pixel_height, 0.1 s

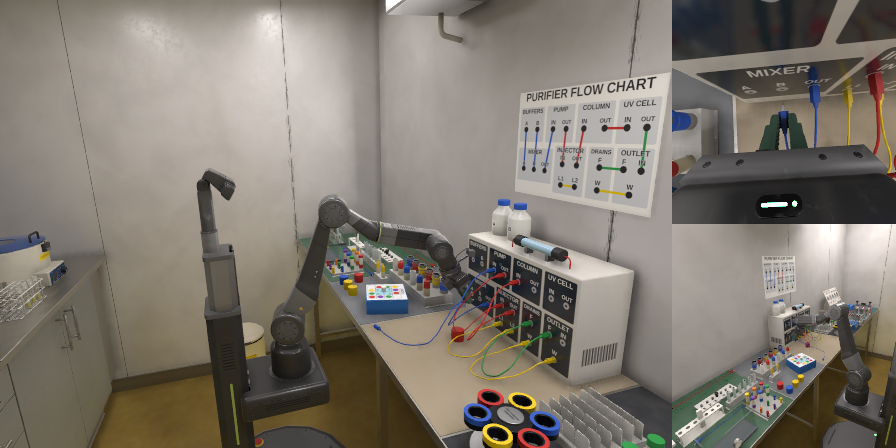R 429 589 1275, 48 87 13, 26 0 -97, 13. Base. Camera 683, -1 23 97, 100 4 0

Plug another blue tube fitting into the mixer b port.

R467297095500500500487 B500500500
